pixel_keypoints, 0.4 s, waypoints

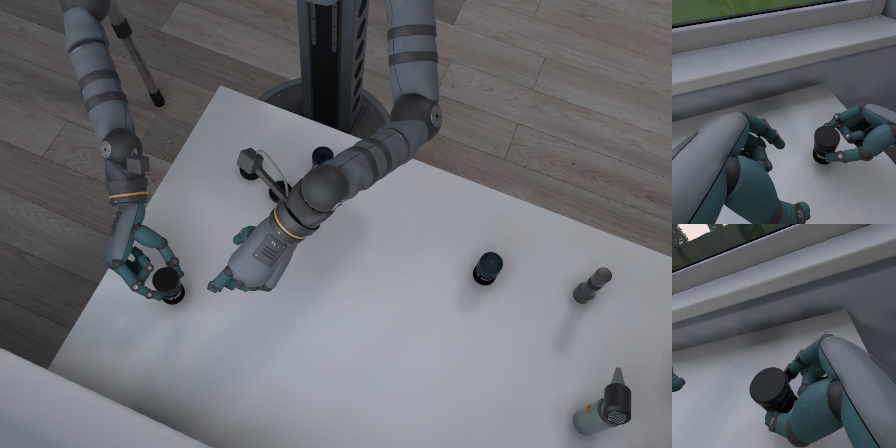R -272 94 1098, 63 71 32, -63 71 -33, 18, tips 14 23 124, 15 68 125, 7 44 67, -10 40 60, -21 40 54. L -165 58 1042, -49 14 86, 42 -83 37, 44, tips 15 -6 124, 15 -87 125, 7 -43 74, -10 -40 66, -22 -39 59. Camera 1105, 1 -41 -91

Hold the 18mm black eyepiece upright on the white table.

R310501501376557505368576509t505541483i507460480m500501496r500501497l500501498 L422544500401527501379585499t500501500i500500500m500500500r500500500l501500499
